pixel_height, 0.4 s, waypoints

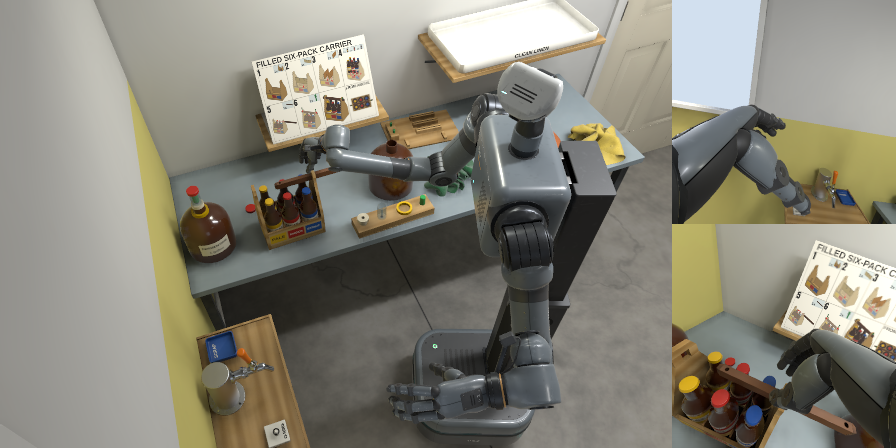R -173 1275 1310, -33 94 -10, -33 -1 94, 31, tips 17 23 124, 26 71 124, 6 71 125, -13 41 66. L 94 1012 434, -67 55 49, 72 34 60, 96, tips 17 13 122, 29 -106 123, 6 -107 125, -18 -107 121. Base. Camera 1565, -4 77 63, 100 6 0

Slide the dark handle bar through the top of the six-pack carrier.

R293171273498499500501t500500500i500500500m500500500r500500499 L414380554
